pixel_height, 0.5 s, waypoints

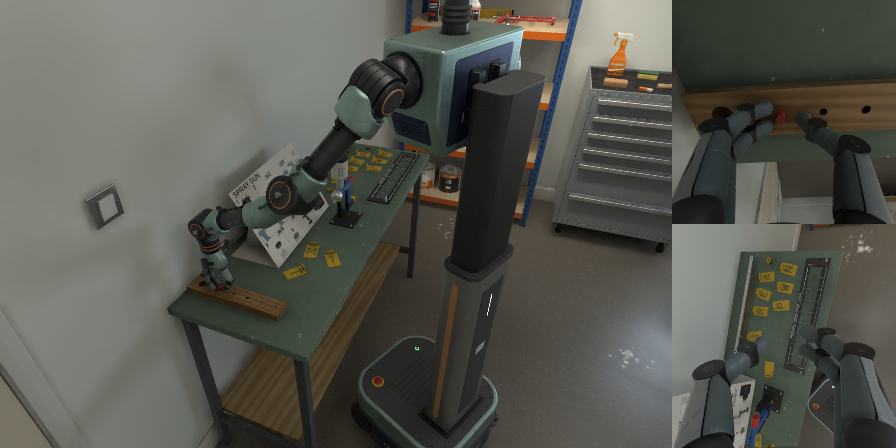R 247 609 1705, -20 86 47, 94 29 -15, 33, tips 0 -26 145, 12 25 147, -12 24 147. L -391 936 1036, 0 100 0, 87 0 -50, 25, tips 0 22 145, 12 -20 146, -12 -20 146. Base. Camera 979, -2 57 82, 100 3 0

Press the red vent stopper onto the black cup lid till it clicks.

R403102369499500501501t500500500i500500500m500500499 L219285043500500500487t500492500i500507500m500507500 B500500500
